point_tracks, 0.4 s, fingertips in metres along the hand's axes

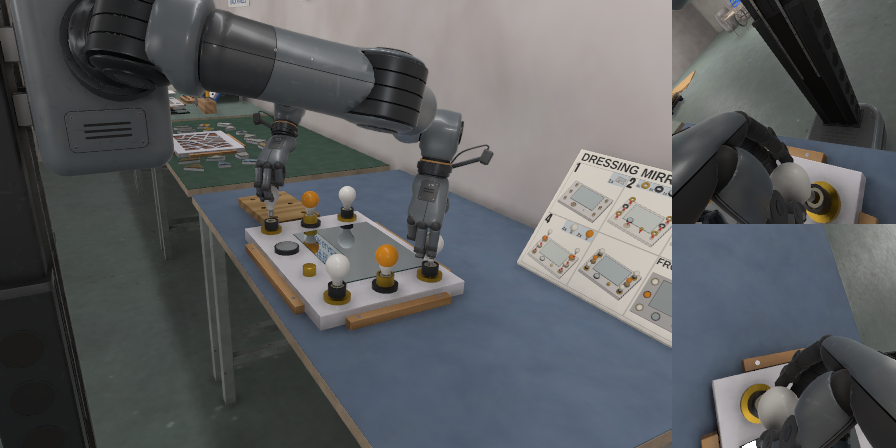R 189 36 1015, 8 71 70, -38 67 -64, 43, tips 17 15 124, 26 74 124, 6 74 124, -13 41 66. L -158 -77 1232, -1 92 40, 27 -38 88, 37, tips 16 -19 123, 26 -73 125, 6 -71 124, -14 -42 56. Base. Camera 507, 1 -93 -36
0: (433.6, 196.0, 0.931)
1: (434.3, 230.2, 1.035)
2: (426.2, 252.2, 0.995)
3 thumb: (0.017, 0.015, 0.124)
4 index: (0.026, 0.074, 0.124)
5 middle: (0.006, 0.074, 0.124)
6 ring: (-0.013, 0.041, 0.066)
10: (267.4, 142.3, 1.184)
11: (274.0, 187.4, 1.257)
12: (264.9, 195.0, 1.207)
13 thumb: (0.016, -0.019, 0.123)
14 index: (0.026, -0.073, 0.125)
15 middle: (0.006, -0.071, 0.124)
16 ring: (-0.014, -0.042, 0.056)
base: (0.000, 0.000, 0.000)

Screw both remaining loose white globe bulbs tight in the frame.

0: (424.2, 194.8, 0.938)
1: (437.5, 231.9, 1.031)
2: (421.7, 250.4, 1.002)
3 thumb: (0.017, 0.014, 0.123)
4 index: (0.026, 0.070, 0.124)
5 middle: (0.006, 0.067, 0.124)
6 ring: (-0.013, 0.040, 0.066)
10: (267.8, 148.3, 1.189)
11: (272.8, 193.9, 1.255)
12: (266.2, 199.6, 1.218)
13 thumb: (0.019, -0.039, 0.119)
14 index: (0.025, -0.063, 0.123)
15 middle: (0.006, -0.062, 0.122)
16 ring: (-0.014, -0.043, 0.056)
